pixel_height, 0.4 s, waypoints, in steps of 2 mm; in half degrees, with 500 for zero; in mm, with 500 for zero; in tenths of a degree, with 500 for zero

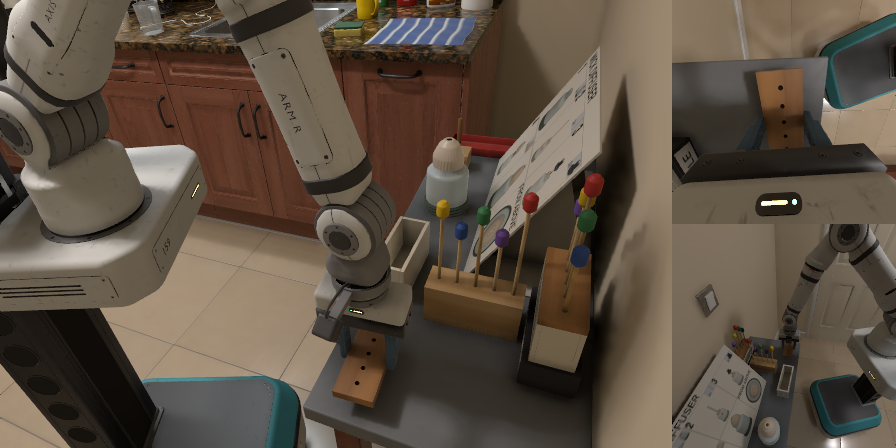R -5 516 402, 1 100 0, -93 1 36, 54. Base. Camera 1342, -6 59 80, 100 9 0

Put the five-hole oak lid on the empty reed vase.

R362286443500506500490 B500500500
